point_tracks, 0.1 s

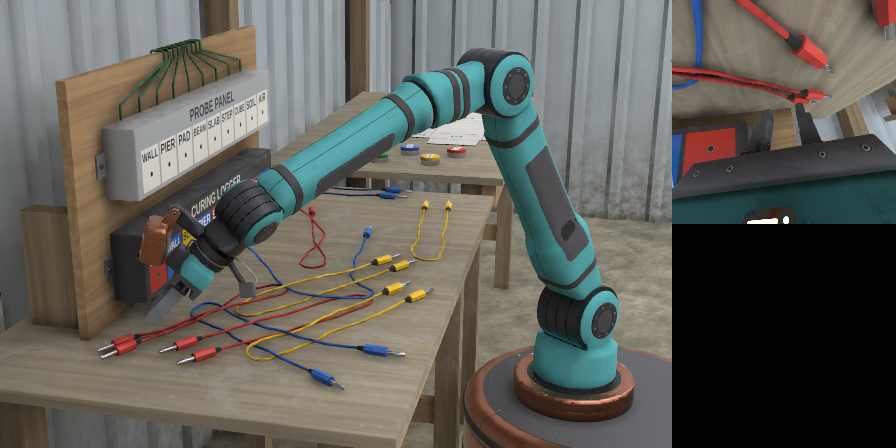R -290 140 1539, -69 70 19, 4 30 -95, 32. Camera 637, -1 -95 -30
0: (203.9, 258.0, 1.516)
1: (156.7, 304.0, 1.563)
2: (152.3, 316.3, 1.514)

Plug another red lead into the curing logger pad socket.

0: (220.7, 236.6, 1.511)
1: (171.2, 284.5, 1.552)
2: (169.6, 296.2, 1.503)
